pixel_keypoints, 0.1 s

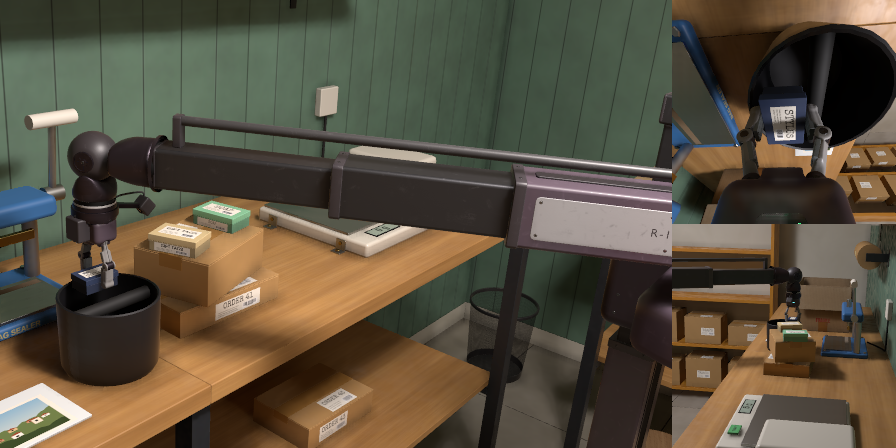R -373 82 1259, -8 93 35, 78 28 -56, 39. Camera 1581, 7 -93 -35

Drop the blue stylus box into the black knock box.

R260469500244564507280590493
